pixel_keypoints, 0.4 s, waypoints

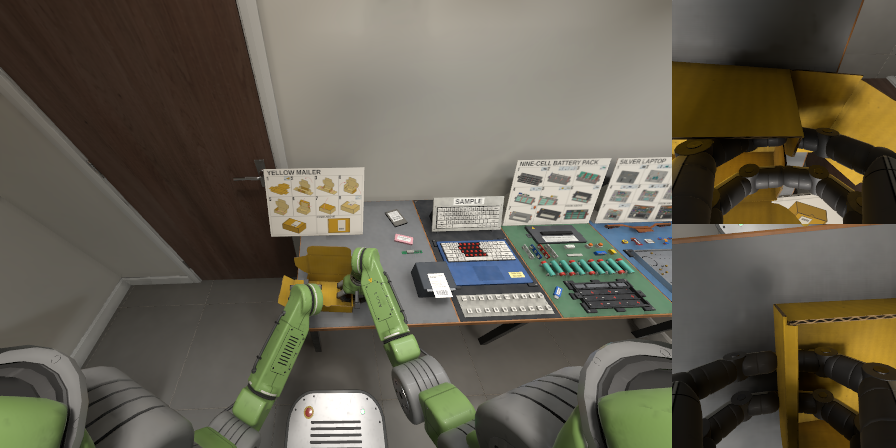R 55 272 835, -12 65 75, -99 -12 -6, 3, tips 18 -11 127, 18 7 127, -18 8 128, -18 -11 127. L -110 249 821, -13 21 97, -99 -2 -13, 0, tips 17 8 130, 18 -5 129, -18 -5 129, -18 5 129. Base. Camera 811, 0 -66 -75

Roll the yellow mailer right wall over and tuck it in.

R520585499518608500509607499t500497501i500503501m500503501r500497500 L469605505466601504472601504t501479482i499525484m500526477r500473477 B500500500
